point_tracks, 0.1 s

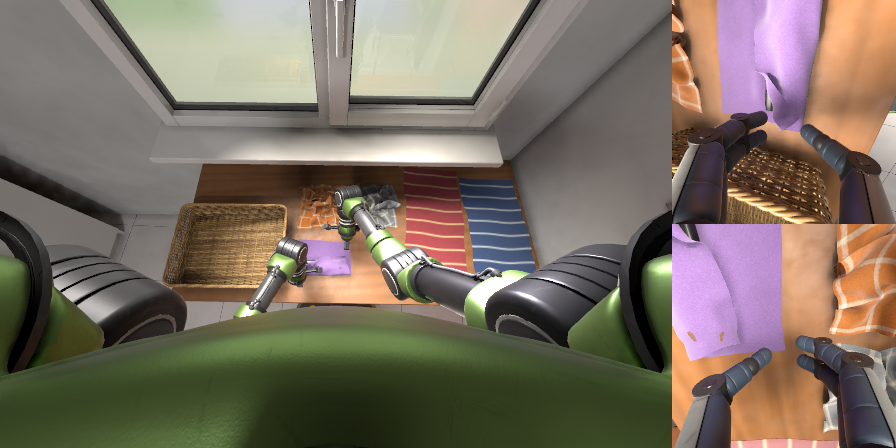R 40 58 1020, 0 36 93, 0 -93 36, 26, tips 0 -22 145, 12 21 147, -12 21 146. L -131 173 963, 0 9 100, 0 100 -9, 36, tips 0 27 145, 12 -26 147, -12 -26 146. Base. Head 0 69. Camera 1027, 0 -36 -93
0: (346.2, 227.0, 0.908)
1: (345.0, 242.7, 1.012)
2: (344.8, 231.9, 1.029)
3: (0.000, -0.022, 0.145)
4: (0.012, 0.021, 0.147)
5: (-0.012, 0.021, 0.146)
10: (296.0, 271.1, 0.843)
11: (300.7, 275.5, 0.960)
12: (301.0, 260.7, 0.965)
13: (0.000, 0.027, 0.145)
14: (0.012, -0.026, 0.147)
15: (-0.012, -0.026, 0.146)
base: (0.000, 0.000, 0.000)
head: (-0.001, 1.200)

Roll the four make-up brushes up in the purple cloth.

0: (346.3, 226.9, 0.909)
1: (345.0, 242.6, 1.012)
2: (344.9, 231.8, 1.029)
4: (0.012, 0.021, 0.146)
10: (296.5, 269.7, 0.862)
11: (301.0, 275.1, 0.977)
12: (301.3, 260.5, 0.984)
